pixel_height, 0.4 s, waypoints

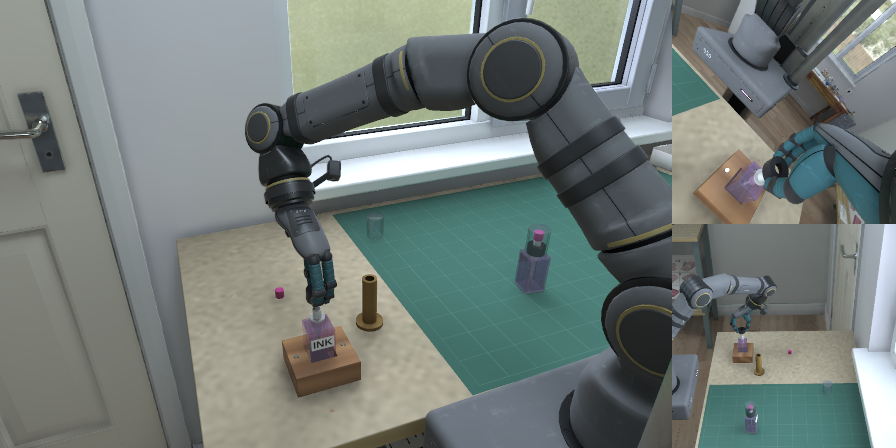R -37 381 536, 0 100 0, 34 0 -94, 20, tips 13 22 104, 21 55 105, 5 55 105. Base. Camera 518, -1 47 88, 100 3 0

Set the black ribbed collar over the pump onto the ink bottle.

R315291135501431499485t503524491i497486495m499489495 B500500500
